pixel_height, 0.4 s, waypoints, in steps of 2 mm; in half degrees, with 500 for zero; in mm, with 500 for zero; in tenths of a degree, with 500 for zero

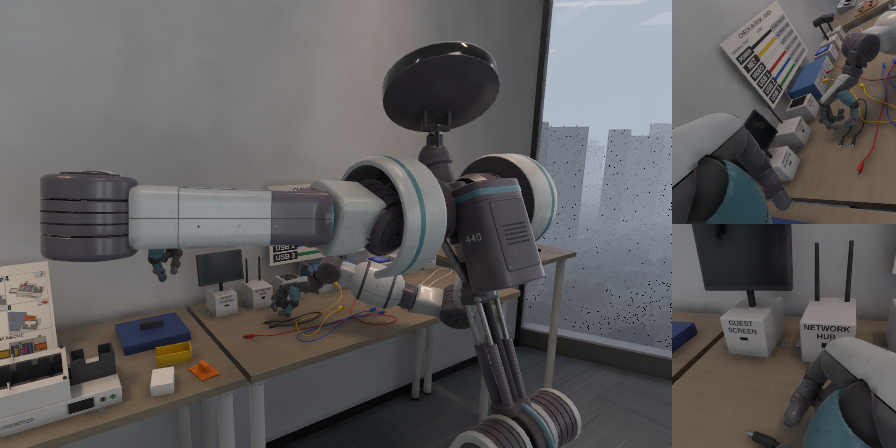R -204 592 1430, -47 81 -35, -58 1 81, 9, tips 24 37 133, 26 79 135, 9 54 92. L -451 340 1110, 0 98 18, -31 17 -94, 9, tips 21 -37 153, 23 -79 155, 9 -54 93. Base. Camera 1425, 0 18 98, 100 0 0

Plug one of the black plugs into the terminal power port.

R273322400500500500499t500501499i500500500m500500499 L167270543500500500501t500500500i500500500m500500501 B500500500
